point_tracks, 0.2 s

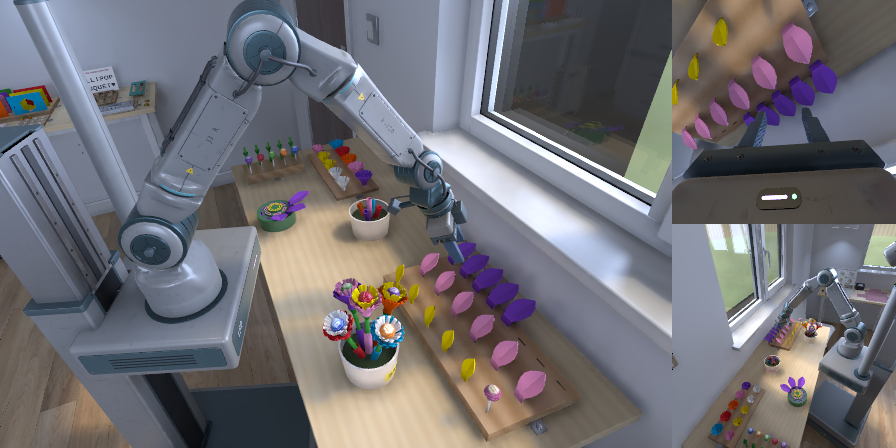R 262 50 887, 49 68 54, 22 -70 68, 51. Base. Camera 704, -9 -80 -59
0: (437.1, 206.7, 0.823)
1: (456.8, 258.5, 0.863)
2: (457.3, 234.4, 0.911)
base: (0.000, 0.000, 0.000)

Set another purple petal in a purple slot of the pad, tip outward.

0: (470.2, 226.7, 0.777)
1: (490.0, 278.9, 0.821)
2: (485.5, 252.4, 0.871)
